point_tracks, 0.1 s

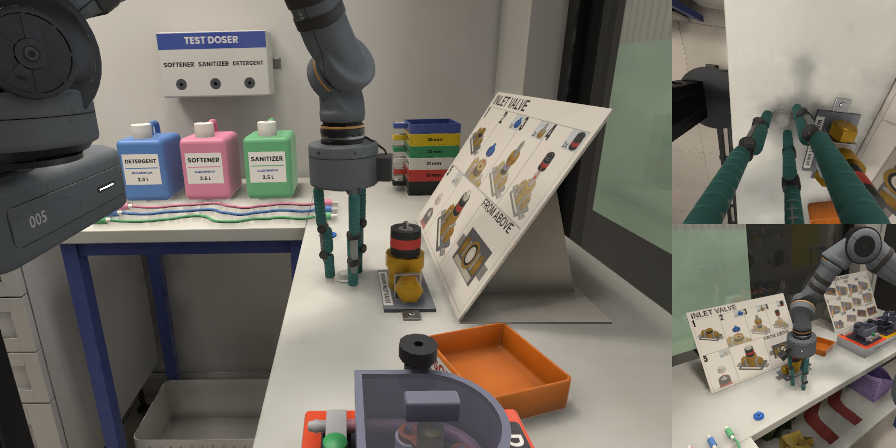R 17 71 717, 3 95 31, 66 -26 71, 38. Camera 311, -2 -95 -32
0: (343.6, 194.2, 0.680)
1: (333.5, 274.9, 0.697)
2: (357.2, 262.9, 0.738)

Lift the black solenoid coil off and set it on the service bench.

0: (344.4, 186.2, 0.676)
1: (334.2, 267.6, 0.693)
2: (358.0, 255.9, 0.734)
